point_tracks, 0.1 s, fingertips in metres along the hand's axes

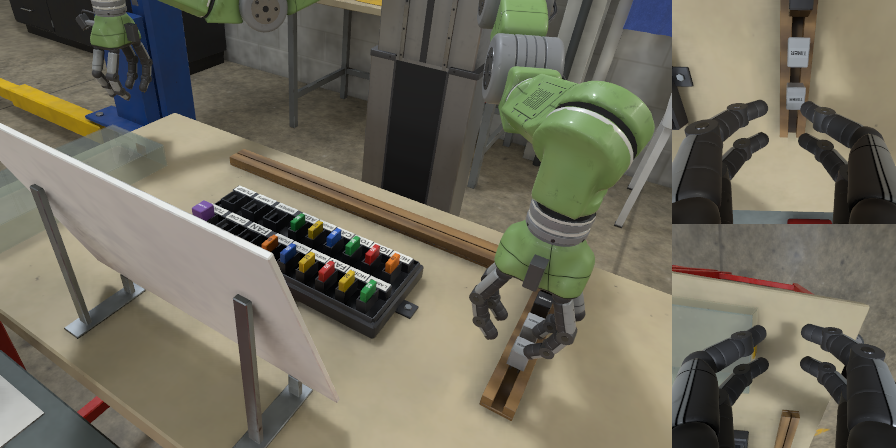R -436 -284 1054, -4 80 59, 39 -54 75, 32, tips 18 -24 146, 18 24 146, -18 24 146, -18 -24 146. L 213 124 595, -4 80 60, 83 36 -42, 30, tips 18 23 147, 18 -23 147, -18 -23 146, -18 23 146. Base. Camera 530, 4 -80 -59
0: (113.4, 27.5, 0.983)
1: (117.4, 91.2, 1.035)
2: (134.9, 82.8, 1.074)
3 thumb: (0.018, -0.024, 0.146)
4 index: (0.018, 0.024, 0.146)
5 middle: (-0.018, 0.024, 0.146)
6 ring: (-0.018, -0.024, 0.146)
10: (545.6, 250.1, 0.523)
11: (537.0, 337.8, 0.585)
12: (494.9, 318.6, 0.606)
13 thumb: (0.018, 0.023, 0.147)
14 index: (0.018, -0.023, 0.147)
15 middle: (-0.018, -0.023, 0.146)
16 ring: (-0.018, 0.023, 0.146)
base: (0.000, 0.000, 0.000)

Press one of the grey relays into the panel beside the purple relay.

0: (113.3, 27.5, 0.983)
1: (117.4, 91.2, 1.035)
2: (135.0, 82.8, 1.074)
4 index: (0.018, 0.025, 0.146)
5 middle: (-0.018, 0.025, 0.146)
6 ring: (-0.018, -0.025, 0.146)
10: (554.7, 263.7, 0.526)
11: (545.9, 350.0, 0.587)
12: (503.7, 330.7, 0.608)
15 middle: (-0.018, -0.023, 0.147)
16 ring: (-0.018, 0.023, 0.147)
